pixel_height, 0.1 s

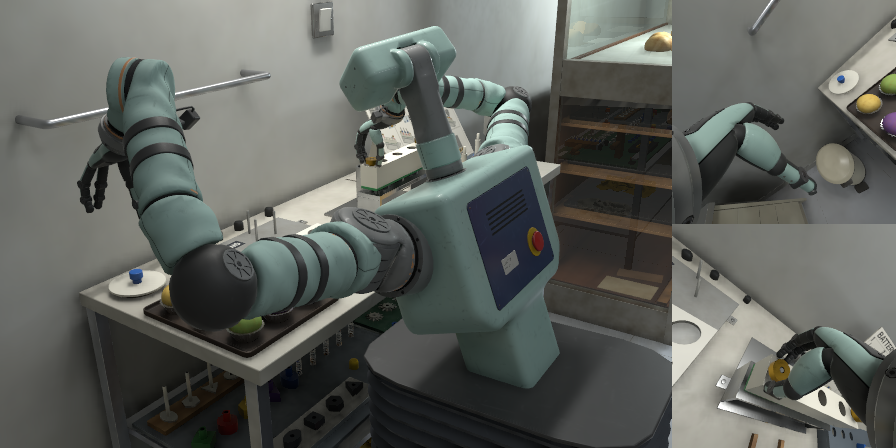R 65 433 1498, 1 100 -1, -61 1 79, 36, tips 12 15 105, 20 64 105, 5 64 105. L -321 320 904, 0 100 0, 85 0 -53, 81, tips 13 10 103, 18 -89 104, 3 -90 105. Base. Camera 592, -1 37 93, 100 4 0

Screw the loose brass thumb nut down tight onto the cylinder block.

R371158160500451501499t500500500i500499500m500500500 L118207273 B500500500
